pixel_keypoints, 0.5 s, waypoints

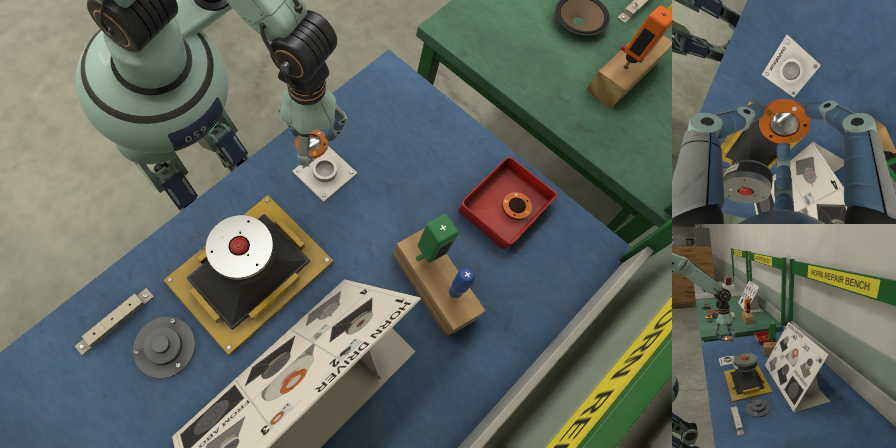R -46 -152 1023, 0 40 92, 77 59 -25, 54, tips 0 -34 146, 31 17 146, -31 17 146. Base. Camera 1909, 1 -39 -92

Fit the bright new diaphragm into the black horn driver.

R443361453432415449466418467t500504499i493496498m507497499
